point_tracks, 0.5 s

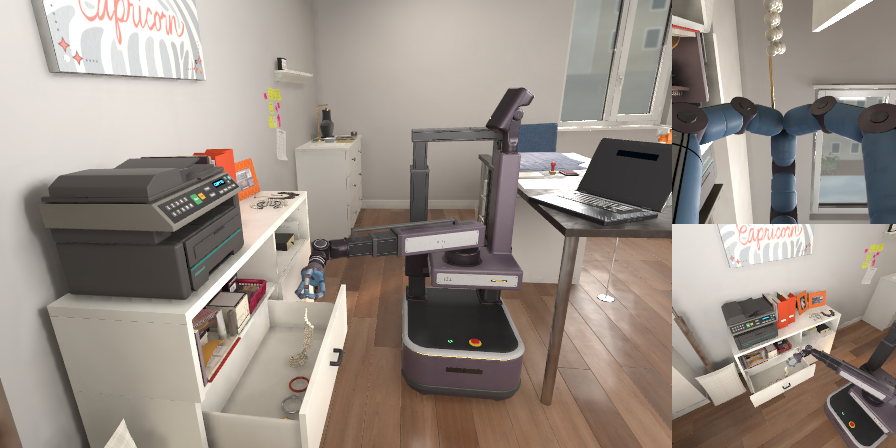R -97 242 1302, -15 56 -81, 80 -41 -43, 3, tips 0 -9 133, 8 4 133, -9 5 133. Camera 920, -4 -95 -31
0: (313.1, 271.5, 1.399)
1: (303.3, 296.5, 1.307)
2: (308.5, 294.3, 1.297)
3: (0.000, -0.009, 0.133)
4: (0.008, 0.004, 0.133)
5: (-0.009, 0.005, 0.133)

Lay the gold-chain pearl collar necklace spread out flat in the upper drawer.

0: (321.2, 269.0, 1.452)
1: (313.3, 295.5, 1.368)
2: (317.8, 294.0, 1.358)
3: (0.000, -0.004, 0.129)
4: (0.001, 0.000, 0.128)
5: (0.000, 0.000, 0.126)
